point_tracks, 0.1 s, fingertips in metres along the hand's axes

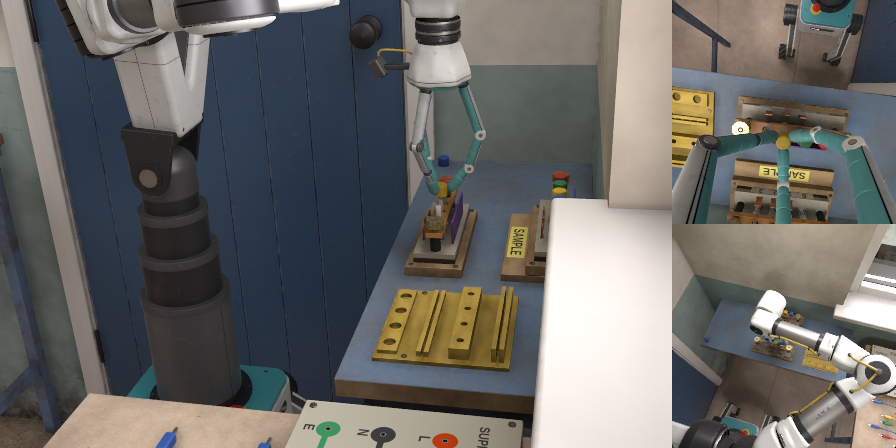R 148 -58 1246, 6 91 40, 60 -36 72, 15, tips 0 -14 200, 12 7 199, -12 6 200. Base. Camera 569, -7 -91 -41
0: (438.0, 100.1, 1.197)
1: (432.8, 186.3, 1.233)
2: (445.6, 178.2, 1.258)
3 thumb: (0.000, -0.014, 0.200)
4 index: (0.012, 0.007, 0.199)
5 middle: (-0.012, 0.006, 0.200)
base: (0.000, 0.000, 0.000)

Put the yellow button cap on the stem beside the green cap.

0: (438.1, 101.9, 1.197)
1: (436.3, 186.0, 1.239)
2: (443.5, 181.2, 1.254)
3 thumb: (0.000, -0.012, 0.199)
4 index: (0.009, 0.005, 0.198)
5 middle: (-0.007, 0.004, 0.198)
